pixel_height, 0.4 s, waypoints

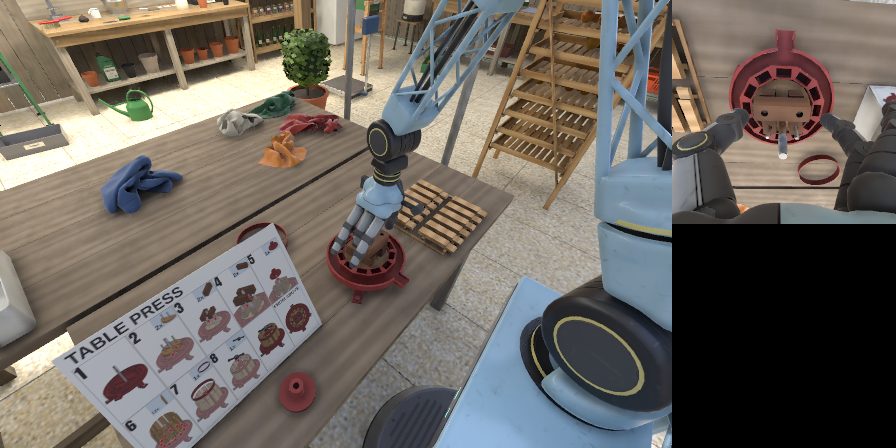R 115 582 566, -2 100 -1, -69 -2 -73, 99, tips 0 -61 176, 30 123 157, 0 62 178, -30 124 158. Camera 744, 1 70 72, 100 -2 0

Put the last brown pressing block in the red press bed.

R375233163500500500498t500500500i500501499m500497500r500501499
